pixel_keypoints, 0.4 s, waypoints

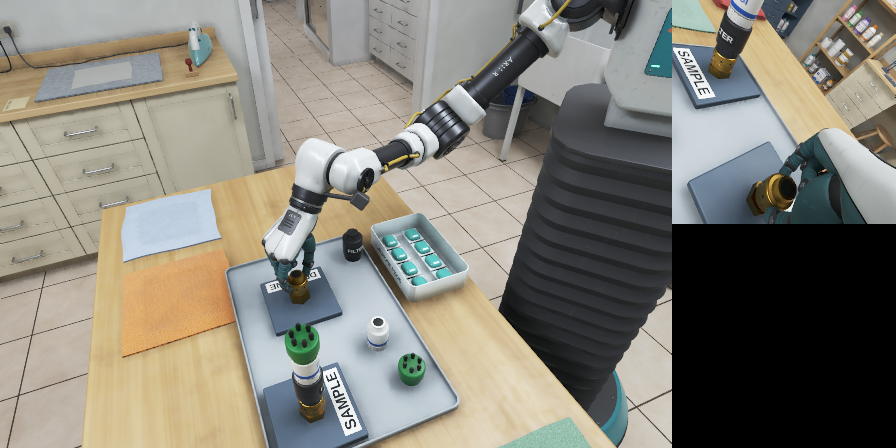R -73 102 797, 5 77 63, -64 51 -57, 19, tips 14 23 124, 16 71 126, 6 44 66, -10 40 59, -21 39 54. Base. Camera 656, -5 -77 -64

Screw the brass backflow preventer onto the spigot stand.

R453508499467580485454580515t502516496i502481496m500501497r500501497l500501498 B500500500
